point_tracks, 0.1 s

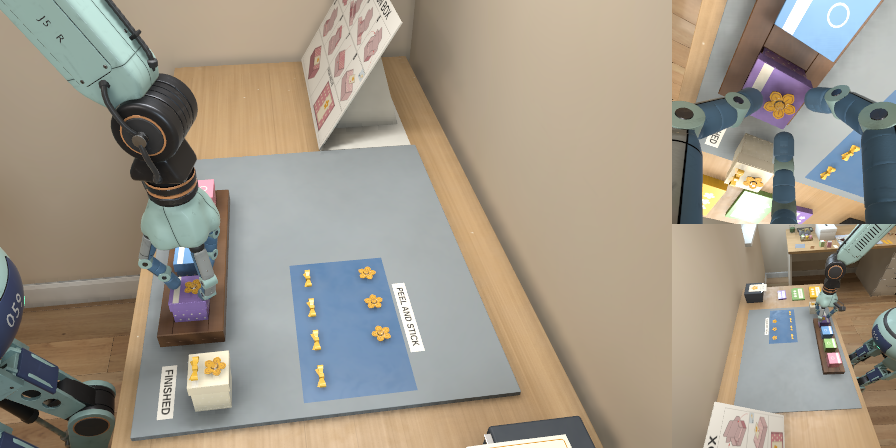R -193 74 790, 0 75 66, 99 -8 9, 38, tips 0 -27 147, 23 13 147, -23 13 146. Base. Camera 673, 1 -75 -66
0: (177.3, 209.7, 0.711)
1: (171.8, 279.0, 0.787)
2: (214.7, 275.1, 0.793)
3: (0.000, -0.027, 0.147)
4: (0.023, 0.013, 0.147)
5: (-0.023, 0.013, 0.146)
base: (0.000, 0.000, 0.000)

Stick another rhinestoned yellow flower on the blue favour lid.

0: (191.5, 199.9, 0.697)
1: (184.5, 272.1, 0.773)
2: (228.3, 266.7, 0.780)
5: (-0.024, 0.014, 0.147)
